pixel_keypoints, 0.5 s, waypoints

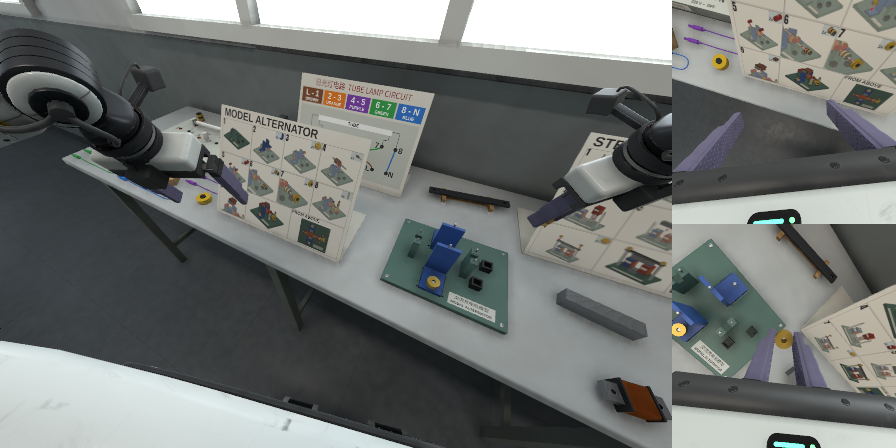R 400 -14 426, 15 37 92, 95 -31 -3, 26. L -258 -57 456, 2 29 96, 100 3 -2, 128. Base. Head 12 48. Camera 495, 0 -66 -75

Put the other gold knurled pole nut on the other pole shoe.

R665403726630468649635462663 L330409501409458500338456501 B500500500
